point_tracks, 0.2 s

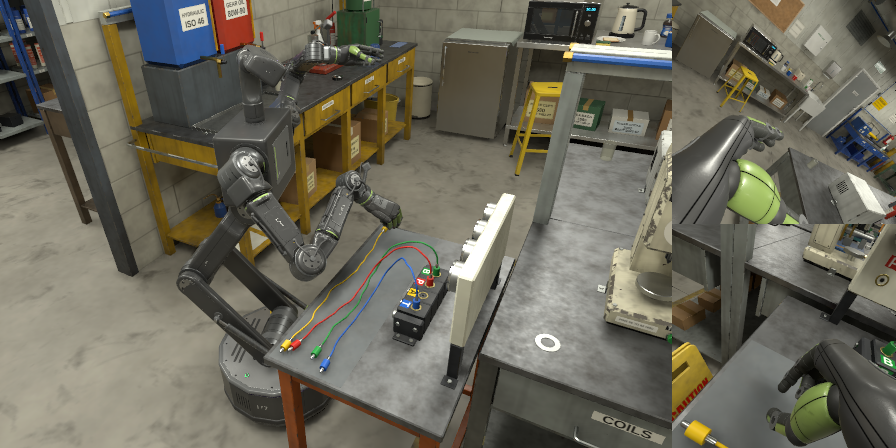R 182 -1 1586, 22 62 75, 91 15 -39, 9, tips 15 29 124, 15 65 125, 7 43 74, -10 40 66, -21 39 60. L 143 -595 1706, 93 32 -18, -33 51 -79, 96, tips 15 12 123, 21 -106 124, 4 -106 125, -13 -107 122, -28 -104 102. Base. Camera 947, -3 -84 -54
0: (385.1, 198.7, 1.496)
1: (385.9, 222.1, 1.592)
2: (394.4, 223.4, 1.581)
3: (0.015, 0.029, 0.124)
4: (0.015, 0.065, 0.125)
5: (0.007, 0.043, 0.074)
6: (-0.010, 0.040, 0.066)
7: (-0.021, 0.039, 0.060)
10: (343.7, 47.2, 1.727)
11: (370.8, 59.9, 1.660)
12: (379.3, 52.2, 1.752)
13: (0.015, 0.012, 0.123)
14: (0.021, -0.106, 0.124)
15: (0.004, -0.106, 0.125)
16: (-0.013, -0.107, 0.122)
17: (-0.028, -0.104, 0.102)
base: (0.000, 0.000, 0.000)

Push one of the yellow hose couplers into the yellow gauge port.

0: (375.5, 205.6, 1.531)
1: (378.9, 222.0, 1.638)
2: (386.9, 223.9, 1.626)
3: (0.015, 0.030, 0.124)
4: (0.015, 0.064, 0.125)
7: (-0.021, 0.039, 0.059)
10: (343.5, 47.2, 1.727)
11: (370.6, 59.9, 1.660)
12: (379.2, 52.1, 1.752)
